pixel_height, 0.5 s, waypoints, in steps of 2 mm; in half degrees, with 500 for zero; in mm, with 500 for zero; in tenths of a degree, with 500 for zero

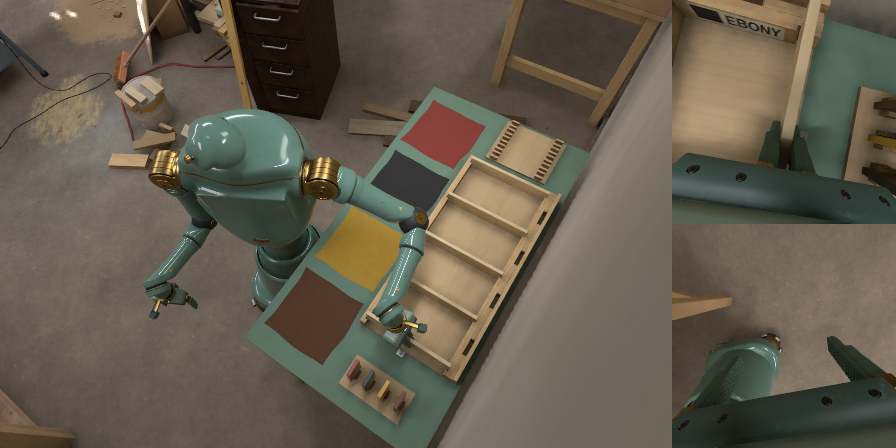R -748 1675 547, 0 100 0, -99 0 12, 110. L 88 1542 357, 31 92 -22, -58 0 -82, 11. Base. Camera 2396, -8 89 45, 100 9 0

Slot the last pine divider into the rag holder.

R179303361 L408341422500500500489 B500500500
